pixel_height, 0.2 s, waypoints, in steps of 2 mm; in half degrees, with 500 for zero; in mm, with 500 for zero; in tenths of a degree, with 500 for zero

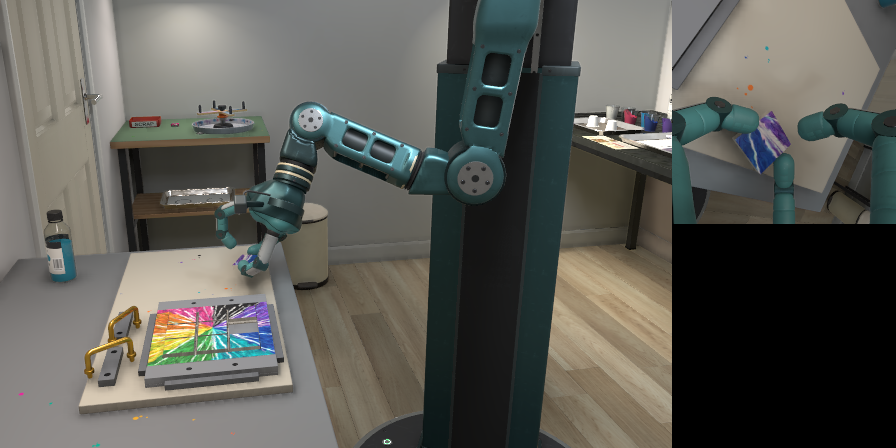R -163 387 989, -60 79 16, -24 -36 90, 37, tips 0 -31 137, 18 11 134, -25 14 137. Base. Camera 1150, 0 32 95, 100 1 0

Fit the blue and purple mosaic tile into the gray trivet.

R239260384504525499485t500504498i500500500m505496497 B500500500
